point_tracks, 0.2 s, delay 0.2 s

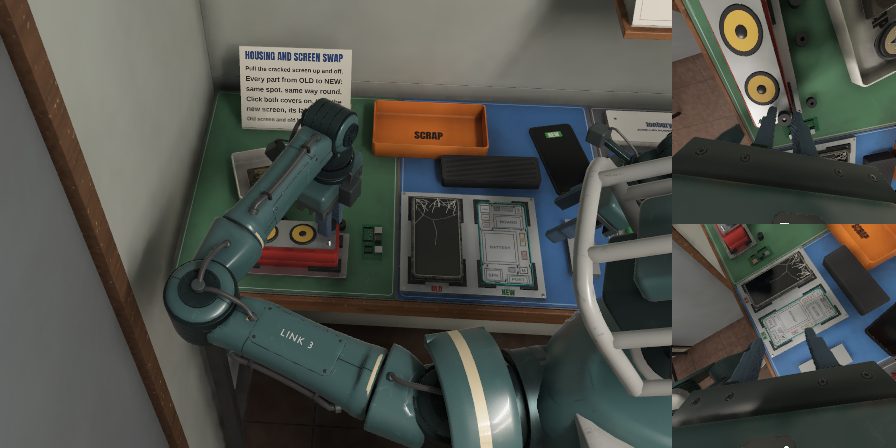R 327 -9 1134, -55 35 76, 36 -72 59, 57. L -9 -3 1217, -1 63 78, 52 -66 54, 21. Base. Camera 1010, 0 -63 -77
0: (628.4, 184.7, 1.043)
1: (554.7, 236.2, 1.111)
2: (564.5, 198.3, 1.157)
10: (329.2, 168.9, 1.124)
11: (335.9, 212.4, 1.228)
12: (321.9, 229.9, 1.206)
base: (0.000, 0.000, 0.000)

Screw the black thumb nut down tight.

0: (628.4, 184.6, 1.043)
1: (554.7, 236.0, 1.111)
2: (564.5, 198.2, 1.157)
10: (328.6, 168.1, 1.124)
11: (324.4, 211.3, 1.229)
12: (333.4, 230.5, 1.205)
